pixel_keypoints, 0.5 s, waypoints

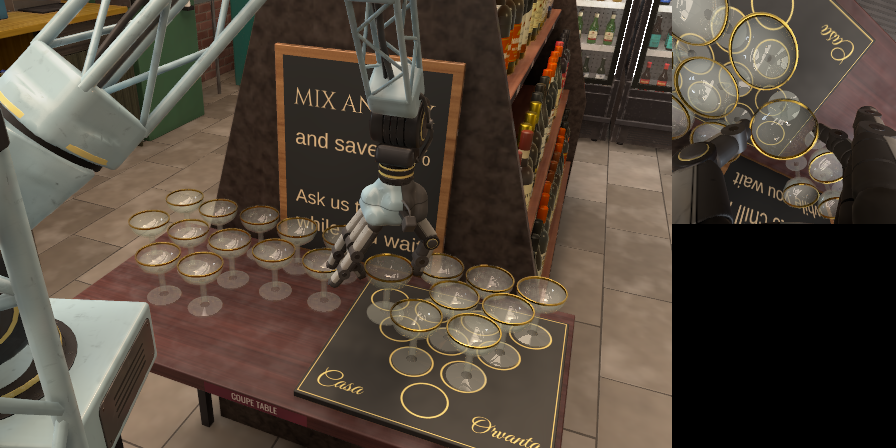R 96 77 1061, -2 88 48, -99 4 -12, 79, tips 0 -53 176, 30 103 174, 0 49 178, -30 99 175. Base. Camera 721, 2 -88 -48

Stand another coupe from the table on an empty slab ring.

R568472511586557510541561512t500511499i500505497m500483498r500500500 B501500500
